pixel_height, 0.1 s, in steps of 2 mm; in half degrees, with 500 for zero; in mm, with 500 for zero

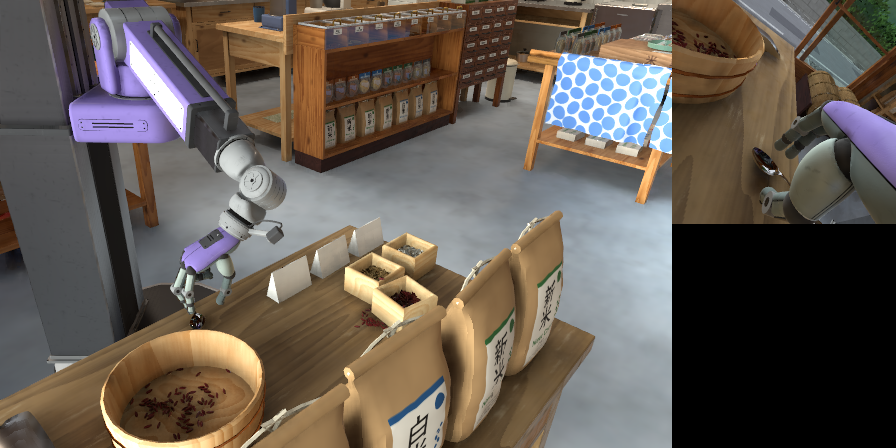R -218 576 769, -7 99 -8, -84 -11 -53, 42, tips 15 19 122, 24 76 123, 7 76 123, -9 32 78, -18 32 70. Camera 1300, 1 47 88, 100 -3 0

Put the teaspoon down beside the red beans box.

R204300362500500499499t500500500i500500500m500499500r500500500l500501501
